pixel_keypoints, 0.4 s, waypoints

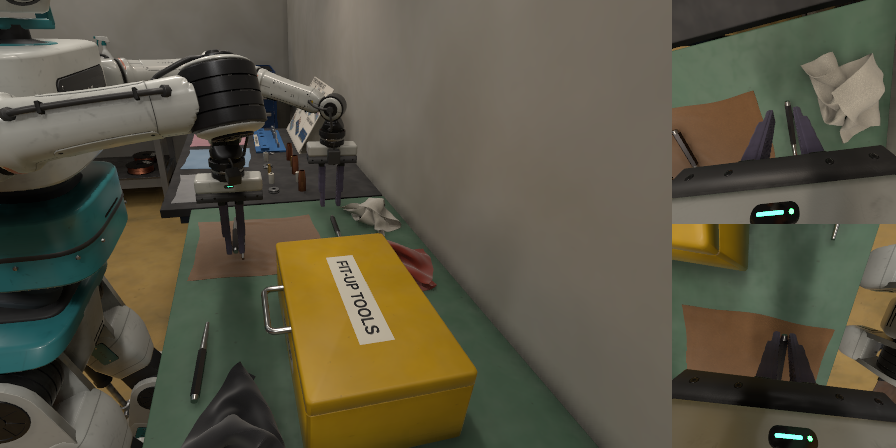R -220 50 851, -3 89 46, -97 8 -22, 15. L -16 -65 1094, -3 89 46, 99 -5 16, 33. Base. Camera 511, 3 -89 -46

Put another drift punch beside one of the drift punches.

R395462535404534532395535536 L494403500502464500484465500 B500500500
